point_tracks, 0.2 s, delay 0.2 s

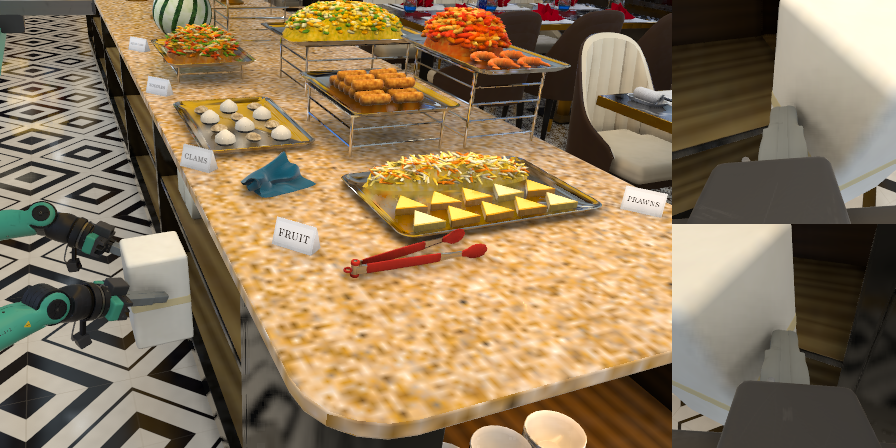R -354 147 1289, 58 4 81, 70 49 -52, 0. L -410 84 1407, 91 39 14, 2 29 -96, 0. Base. Camera 1359, 5 -89 -45
0: (108.0, 299.3, 1.191)
1: (156.9, 293.3, 1.294)
2: (162.4, 298.7, 1.284)
10: (96.9, 239.9, 1.390)
11: (148.0, 262.8, 1.397)
12: (150.3, 259.6, 1.417)
base: (0.000, 0.000, 0.000)

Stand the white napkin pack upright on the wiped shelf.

0: (110.2, 314.5, 1.210)
1: (157.9, 306.8, 1.313)
2: (163.5, 312.3, 1.303)
10: (99.2, 255.0, 1.405)
11: (149.5, 277.8, 1.411)
12: (151.9, 274.5, 1.430)
